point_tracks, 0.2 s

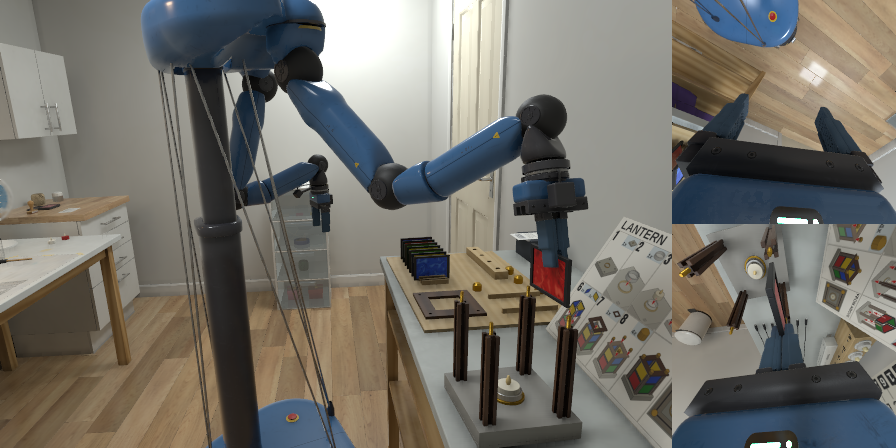R 341 55 702, 7 99 -7, 100 -6 8, 5. L -55 6 1661, 5 97 24, -36 -21 91, 94. Base. Camera 512, -5 -97 -24
0: (546.3, 182.3, 0.711)
1: (546.5, 259.1, 0.701)
2: (562.0, 258.0, 0.703)
10: (318.4, 192.5, 1.632)
11: (315.2, 221.5, 1.713)
12: (325.5, 228.0, 1.609)
base: (0.000, 0.000, 0.000)

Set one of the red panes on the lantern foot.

0: (544.7, 193.8, 0.715)
1: (547.2, 270.3, 0.706)
2: (559.8, 269.2, 0.707)
